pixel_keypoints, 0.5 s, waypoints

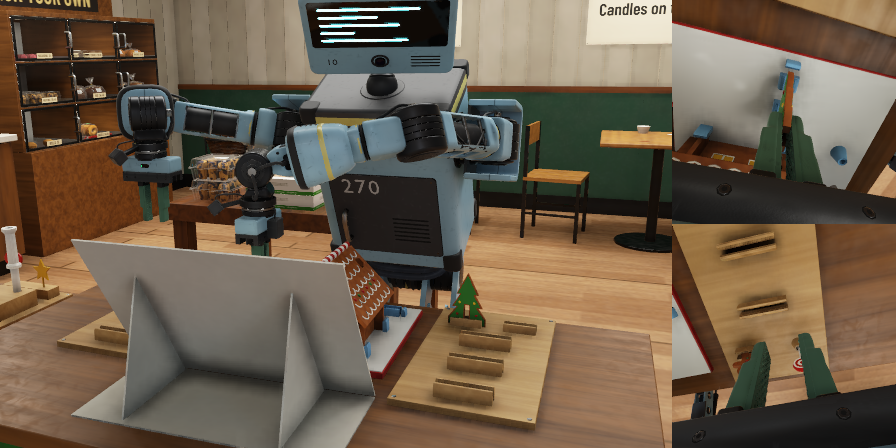R -372 -18 1421, 2 97 24, -94 -6 32, 28. L -145 97 1340, 2 97 24, 33 -23 91, 6. Base. Camera 515, -1 -97 -24

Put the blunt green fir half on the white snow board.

R317399500330486500311484500 L424495504429581502424585506 B500500500
